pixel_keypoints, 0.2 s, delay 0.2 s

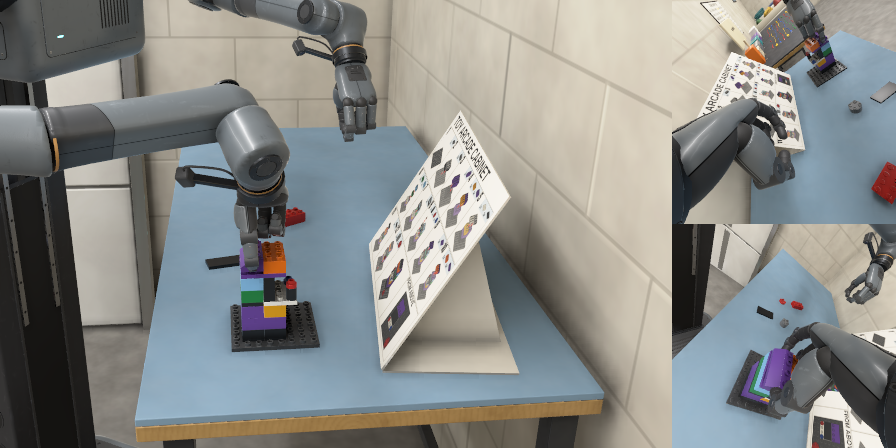R -114 45 1131, -1 92 38, 3 -38 92, 35, tips 17 14 116, 27 86 119, 6 45 64, -14 43 56. L 24 -158 1467, -1 92 40, -27 -38 88, 7, tips 17 -30 107, 25 -63 108, 6 -44 75, -13 -40 67. Base. Camera 617, 2 -92 -39

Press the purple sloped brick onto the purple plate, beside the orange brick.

R416428502417556508420538496t504528491i497464488m500500500r500500500 L513276500t500500500i500501500m500500500r500500500
